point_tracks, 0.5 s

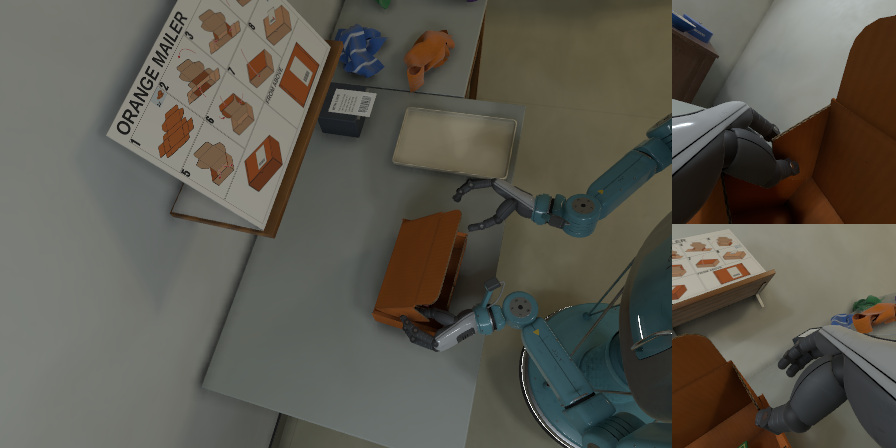R 280 -28 1061, -85 43 30, -36 -90 26, 57, tips 15 10 124, 21 81 125, 4 81 125. L 150 195 1031, -83 -28 49, 47 -81 35, 0, tips 15 -40 124, 21 -52 124, 1 -51 125. Base. Camera 1906, -18 -41 -89
0: (519.2, 184.8, 1.026)
1: (473.1, 226.1, 1.051)
2: (457.8, 194.4, 1.071)
3: (0.015, 0.010, 0.124)
4: (0.021, 0.081, 0.125)
5: (0.004, 0.081, 0.125)
10: (461.7, 339.0, 0.973)
11: (408.9, 312.2, 1.035)
12: (404.8, 320.6, 1.028)
13: (0.015, -0.040, 0.124)
14: (0.021, -0.052, 0.124)
15: (0.001, -0.051, 0.125)
base: (0.000, 0.000, 0.000)

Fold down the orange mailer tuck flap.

0: (490.7, 141.8, 1.010)
1: (476.2, 204.2, 1.030)
2: (435.3, 176.2, 1.049)
3: (0.015, -0.002, 0.124)
4: (0.021, 0.095, 0.125)
5: (0.004, 0.096, 0.125)
10: (460.5, 339.6, 0.977)
11: (408.0, 313.1, 1.039)
12: (404.0, 321.5, 1.032)
13: (0.019, -0.075, 0.105)
14: (0.019, -0.029, 0.112)
15: (0.005, -0.038, 0.118)
